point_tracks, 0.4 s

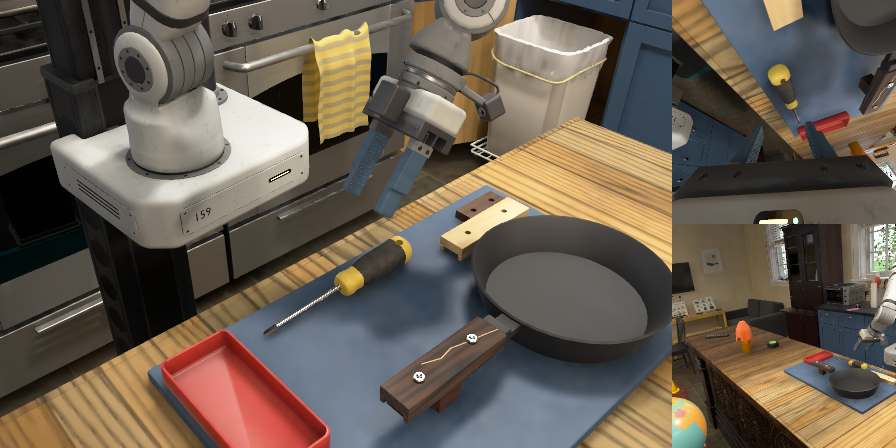R 38 -33 729, -46 88 15, 45 37 -81, 60. Camera 508, 0 -81 -58
0: (422.3, 92.2, 0.711)
1: (352.4, 180.5, 0.761)
2: (388.7, 205.3, 0.697)

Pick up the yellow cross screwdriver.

0: (464.2, 114.2, 0.743)
1: (382.1, 191.6, 0.771)
2: (430.3, 220.3, 0.724)
